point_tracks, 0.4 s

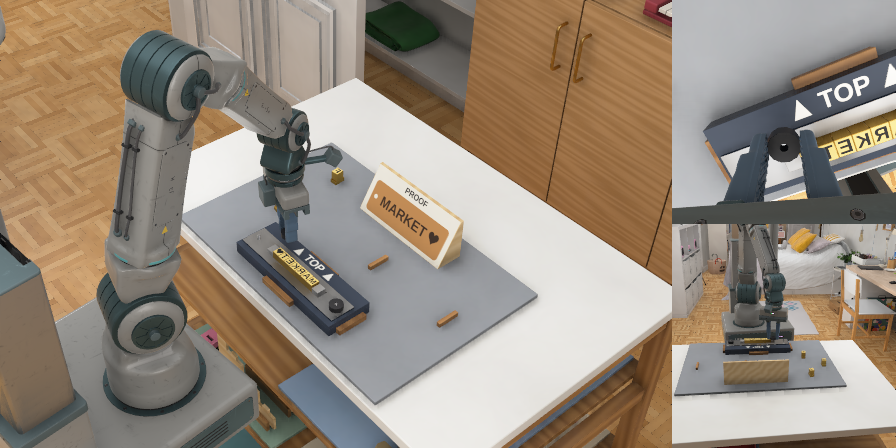R -86 10 1718, 1 75 66, 38 61 -70, 24. Camera 1218, 0 -75 -66
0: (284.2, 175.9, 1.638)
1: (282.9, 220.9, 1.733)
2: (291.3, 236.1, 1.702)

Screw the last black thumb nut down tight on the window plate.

0: (255.3, 171.7, 1.656)
1: (254.5, 221.9, 1.739)
2: (263.8, 225.6, 1.732)
